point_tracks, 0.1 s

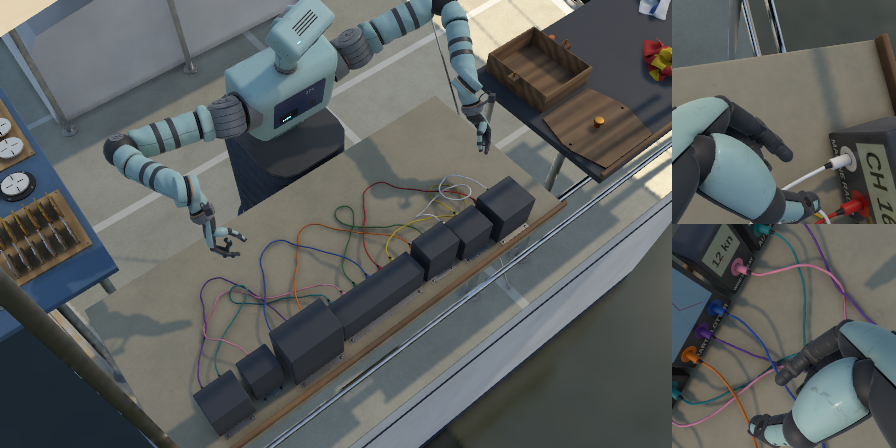R -252 58 1646, 88 29 37, -41 86 31, 18, tips 13 18 105, 13 61 105, 5 36 62. L 443 -224 1897, -1 100 -9, -55 -8 -83, 18, tips 13 -18 105, 13 -61 105, 5 -36 62. Base. Camera 1628, -3 -54 -84
0: (193.8, 232.2, 1.602)
1: (240.9, 239.0, 1.640)
2: (235.6, 251.4, 1.652)
3: (0.013, 0.018, 0.105)
4: (0.013, 0.061, 0.105)
5: (0.005, 0.036, 0.062)
10: (482.1, 109.4, 1.908)
11: (480.2, 147.3, 1.881)
12: (484.8, 149.6, 1.913)
13: (0.013, -0.018, 0.105)
14: (0.013, -0.061, 0.105)
15: (0.005, -0.036, 0.062)
base: (0.000, 0.000, 0.000)

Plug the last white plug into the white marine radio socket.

0: (193.6, 231.8, 1.602)
1: (240.7, 238.7, 1.641)
2: (235.4, 251.0, 1.652)
3: (0.012, 0.018, 0.105)
4: (0.012, 0.061, 0.105)
5: (0.005, 0.037, 0.062)
10: (483.0, 93.7, 1.887)
11: (479.5, 131.9, 1.861)
12: (484.5, 134.6, 1.892)
